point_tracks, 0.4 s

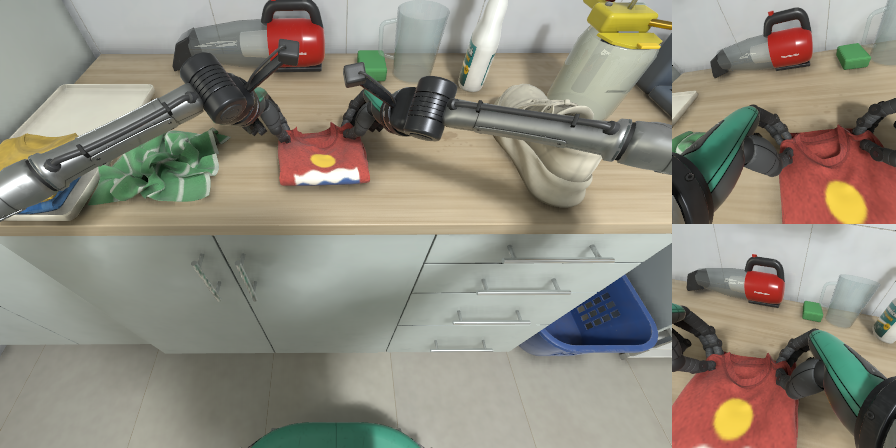R 23 -175 607, -50 35 80, 12 -88 46, 4, tips 17 42 120, 23 60 123, 6 62 122, -10 40 62, -21 40 56. L -98 -168 607, 39 42 82, 36 75 -56, 11, tips 16 -37 121, 23 -63 124, 6 -64 123, -10 -40 63, -21 -39 57. Base. Head 0 46. Camera 1292, 0 -60 -80
0: (386.9, 87.1, 0.512)
1: (346.6, 135.4, 0.602)
2: (348.0, 125.7, 0.613)
3: (0.017, 0.042, 0.120)
4: (0.023, 0.060, 0.123)
5: (0.006, 0.062, 0.122)
6: (-0.010, 0.040, 0.062)
7: (-0.021, 0.040, 0.056)
10: (243.7, 85.1, 0.508)
11: (285.6, 139.1, 0.598)
12: (281.0, 129.3, 0.615)
13: (0.016, -0.037, 0.121)
14: (0.023, -0.063, 0.124)
15: (0.006, -0.064, 0.123)
16: (-0.010, -0.040, 0.063)
17: (-0.021, -0.039, 0.057)
base: (0.000, 0.000, 0.000)
head: (0.001, 0.801)

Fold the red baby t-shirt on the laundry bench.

0: (387.2, 89.6, 0.509)
1: (346.7, 135.8, 0.601)
2: (347.9, 127.4, 0.610)
3: (0.016, 0.043, 0.121)
4: (0.023, 0.056, 0.124)
5: (0.006, 0.058, 0.123)
6: (-0.010, 0.041, 0.058)
7: (-0.021, 0.040, 0.053)
10: (244.0, 86.6, 0.507)
11: (285.2, 138.5, 0.600)
12: (282.4, 132.1, 0.611)
13: (0.017, -0.046, 0.118)
14: (0.022, -0.056, 0.123)
15: (0.006, -0.056, 0.122)
16: (-0.010, -0.040, 0.059)
17: (-0.020, -0.040, 0.054)
